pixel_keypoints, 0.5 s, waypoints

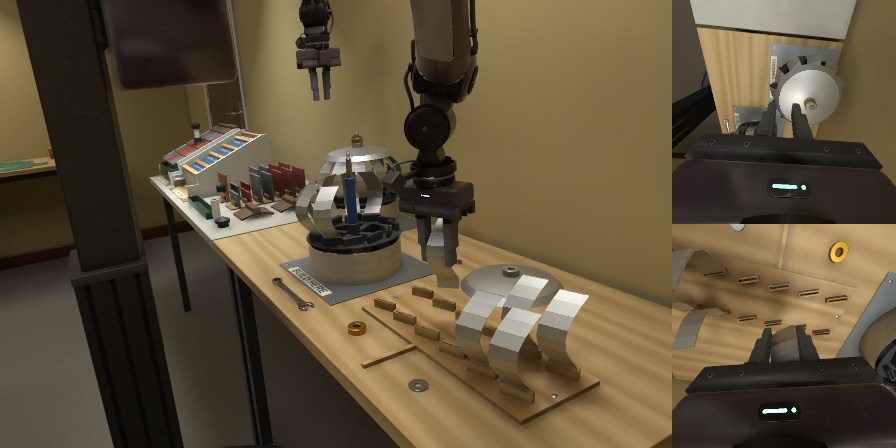R 165 50 795, 12 94 31, -70 -14 70, 34. L -39 -350 1349, 8 96 28, 88 -20 42, 22. Base. Camera 1183, -8 -95 -29

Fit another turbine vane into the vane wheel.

R523380638541477646519479609 L481238500 B500500500
